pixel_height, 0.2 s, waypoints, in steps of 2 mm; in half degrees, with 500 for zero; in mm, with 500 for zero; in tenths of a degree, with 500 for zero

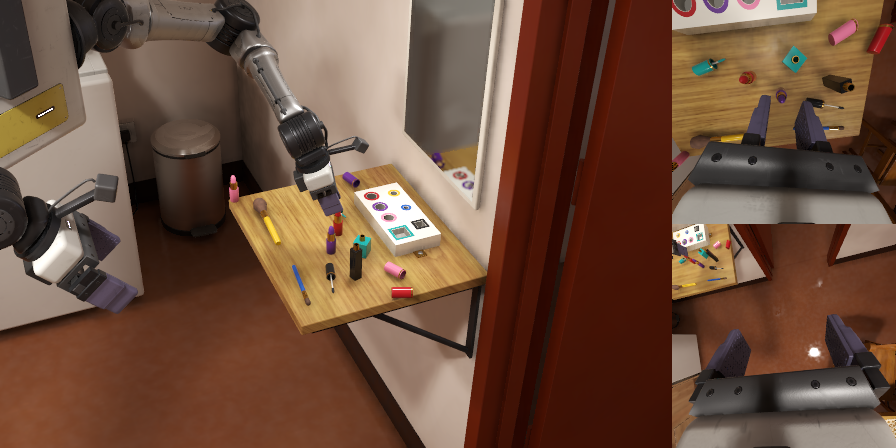R -270 697 866, 62 74 28, 37 4 -93, 94. L -2 1047 1529, 34 94 5, 11 1 -99, 33. Base. Camera 2016, 0 58 81, 100 -1 0

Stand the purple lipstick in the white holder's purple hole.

R110270660 L331208476499497500500 B500500500
